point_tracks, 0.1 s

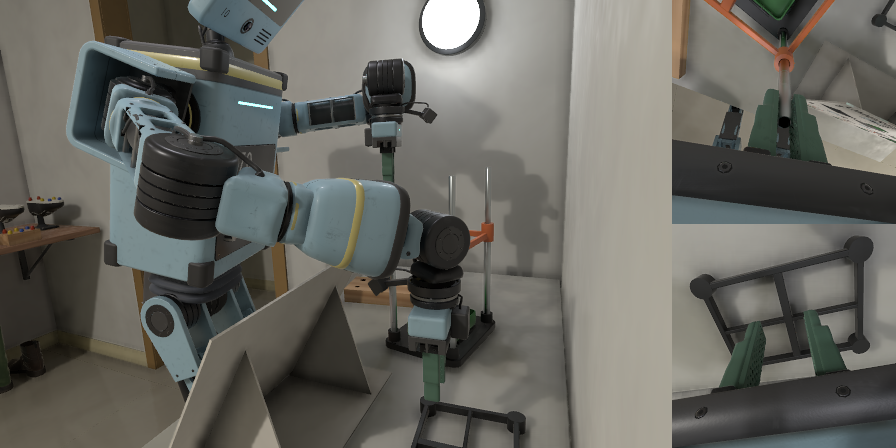R 139 222 584, 6 98 20, 38 -20 90, 36. L 109 -85 863, 5 98 18, -24 19 -95, 11. Base. Camera 1176, -6 -98 -19
0: (433.1, 300.6, 0.560)
1: (430.6, 392.4, 0.559)
2: (437.3, 370.8, 0.609)
10: (386.3, 122.7, 0.841)
11: (386.8, 182.7, 0.848)
12: (388.6, 181.3, 0.878)
base: (0.000, 0.000, 0.000)

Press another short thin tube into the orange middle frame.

0: (433.8, 300.3, 0.560)
1: (431.3, 392.2, 0.558)
2: (438.0, 370.6, 0.609)
10: (387.2, 130.7, 0.845)
11: (388.0, 190.1, 0.857)
12: (389.1, 189.0, 0.876)
